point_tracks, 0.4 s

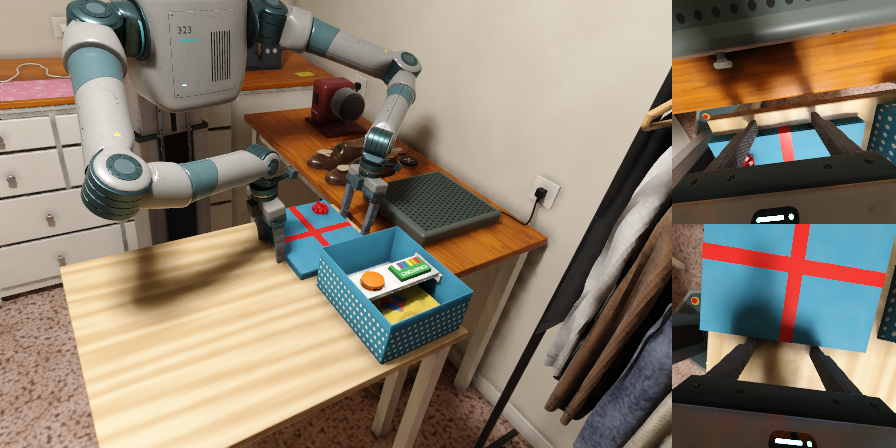R -172 59 1223, 1 78 63, 53 53 -66, 98. L 51 1 1354, -25 85 47, 53 52 -67, 99. Base. Camera 765, 12 -82 -56
0: (266.0, 209.1, 1.148)
1: (261.1, 233.0, 1.263)
2: (280.6, 257.9, 1.184)
10: (363.6, 187.3, 1.297)
11: (364.0, 234.2, 1.314)
12: (341.5, 213.0, 1.393)
base: (0.000, 0.000, 0.000)

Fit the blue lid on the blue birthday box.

0: (267.2, 205.4, 1.144)
1: (263.2, 229.4, 1.259)
2: (282.8, 254.2, 1.180)
10: (362.7, 184.7, 1.291)
11: (362.3, 232.0, 1.306)
12: (339.9, 210.8, 1.385)
base: (0.000, 0.000, 0.001)
